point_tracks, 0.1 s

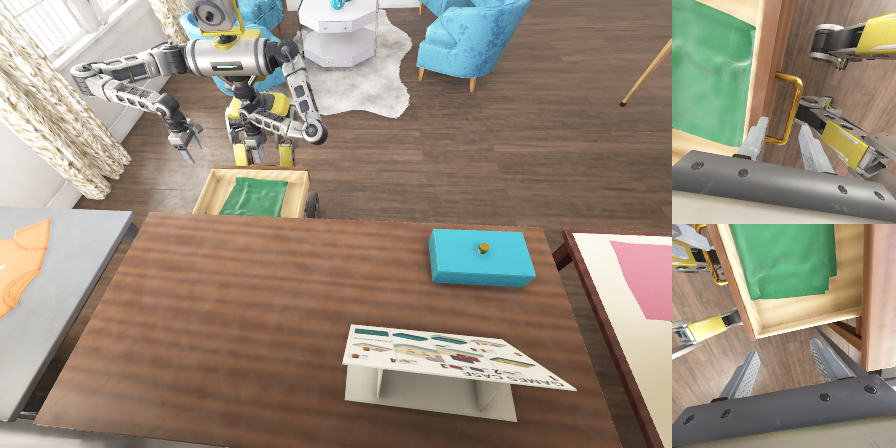R -549 -273 1162, 6 57 82, -9 82 -57, 70. L -338 -299 1336, 5 68 74, 10 -74 67, 44. Base. Camera 1674, -6 -57 -82
0: (178.7, 127.2, 1.064)
1: (197.8, 145.1, 1.188)
2: (189.6, 161.1, 1.136)
10: (252.8, 131.9, 1.248)
11: (261.3, 151.9, 1.357)
12: (257.5, 160.3, 1.315)
base: (0.000, 0.000, 0.000)

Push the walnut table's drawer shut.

0: (178.8, 127.2, 1.064)
1: (197.9, 145.1, 1.188)
2: (189.6, 161.1, 1.136)
10: (254.2, 135.4, 1.265)
11: (262.5, 155.1, 1.374)
12: (258.9, 163.1, 1.332)
